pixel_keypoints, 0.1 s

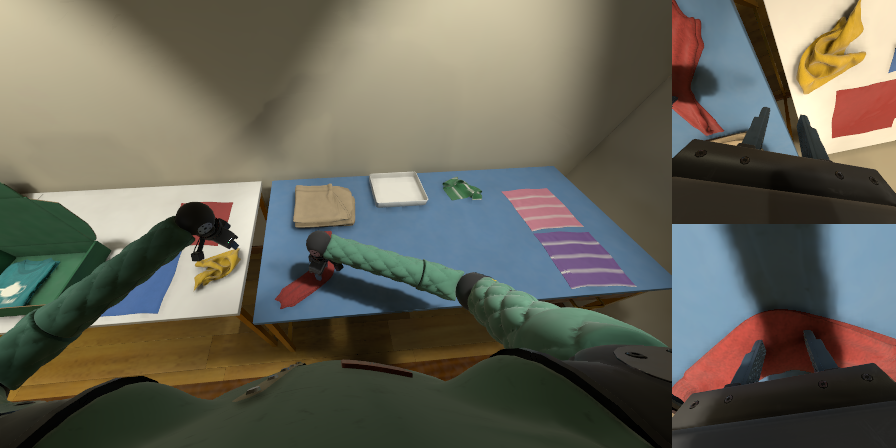R -57 195 927, 0 62 79, -38 73 -57, 54. L -371 67 779, -2 39 92, -90 -40 15, 39. Base. Camera 1667, 0 -61 -79

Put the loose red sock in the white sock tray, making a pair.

R484548503 L376509500
